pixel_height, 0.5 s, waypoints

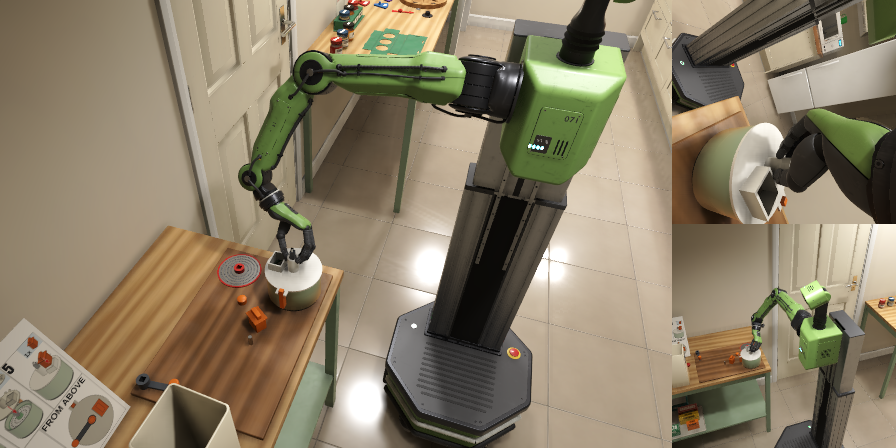R -85 903 827, -5 81 -59, 100 0 -8, 16, tips 12 30 123, 21 57 124, 4 64 126, -13 59 123. Base. Camera 1035, 1 69 72, 100 -2 0

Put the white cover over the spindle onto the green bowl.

R293257129501500500509t501495500i500506500m500505500r500505500
